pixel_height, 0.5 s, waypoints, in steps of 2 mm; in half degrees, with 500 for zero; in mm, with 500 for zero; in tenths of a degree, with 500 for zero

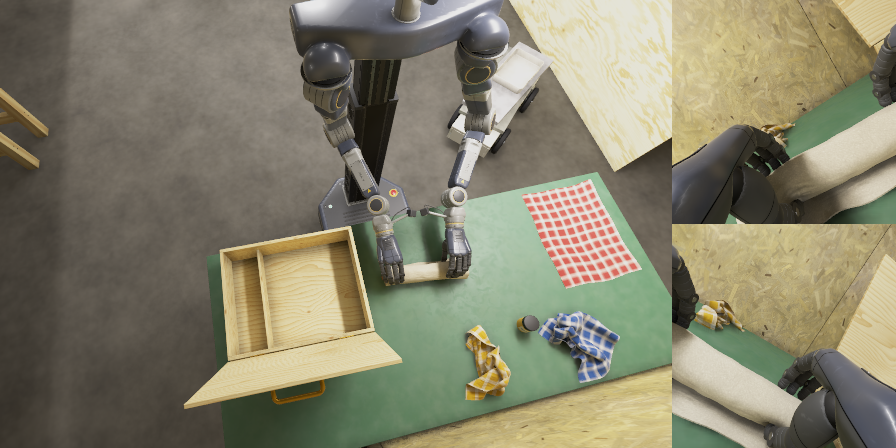R 201 1173 312, 20 81 -55, 9 -58 -81, 43, tips 15 18 124, 21 76 125, 4 76 126, -13 77 122, -28 78 109. L 367 1173 331, -7 81 -58, -10 57 81, 43, tips 15 -18 124, 21 -76 125, 4 -76 125, -13 -77 122, -27 -79 109. Base. Camera 2060, 0 92 39, 100 0 0

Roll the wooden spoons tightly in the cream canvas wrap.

R396270444512500501509t500495500i500506500m500505500r500505500l500505500 L445264444512500501509t500506500i500495500m500495500r500494500l500494500 B500500500
